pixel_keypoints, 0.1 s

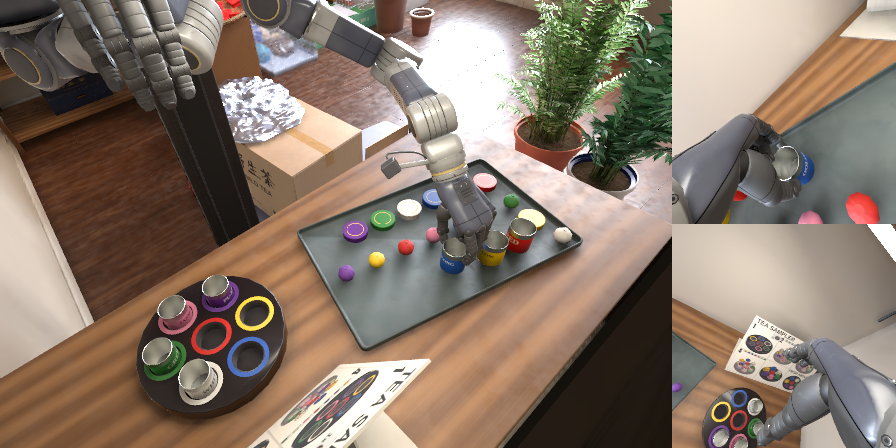R -161 -150 371, 7 68 73, 49 61 -62, 96, tips 15 -12 123, 21 106 124, 4 106 125, -13 107 122, -28 104 102. L 217 45 722, 9 70 71, -49 -59 64, 28, tips 15 -17 124, 15 -75 125, 6 -44 74, -10 -40 66, -22 -39 59. Base. Camera 624, -8 -68 -73

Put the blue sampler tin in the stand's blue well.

R262087500314228500342295500 L627461499612526492624543506t500495500i500505500m500500499r500500500l500500500 B500500500
